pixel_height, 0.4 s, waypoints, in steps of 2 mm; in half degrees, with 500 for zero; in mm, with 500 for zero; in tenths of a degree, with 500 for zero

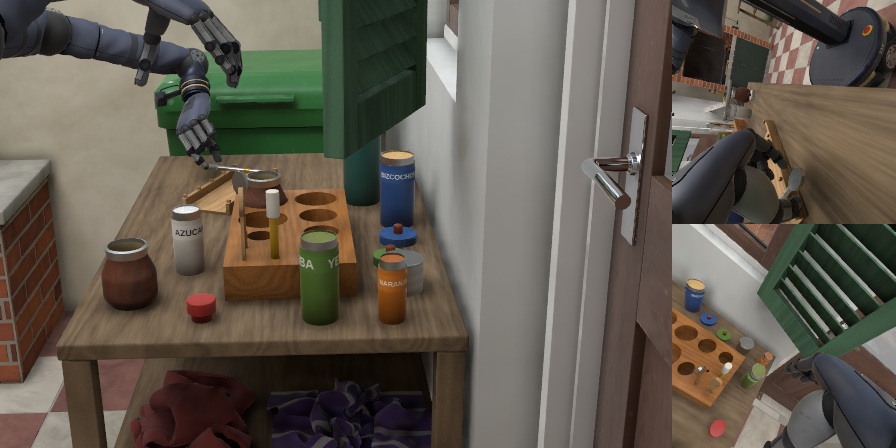R -196 239 1198, 0 100 0, 100 0 2, 96, tips 15 -12 123, 21 106 124, 4 106 125, -13 107 122, -28 104 102. L -269 547 1867, 49 85 -19, 36 0 93, 22, tips 15 -21 125, 15 -73 125, 6 -44 74, -10 -40 66, -22 -39 60. Base. Camera 1321, -1 35 94, 100 1 0

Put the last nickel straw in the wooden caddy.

R186075541500500500500t500500500 L210164381500500500490t500493500i500508500m500500499r500500500l500500500 B500500500
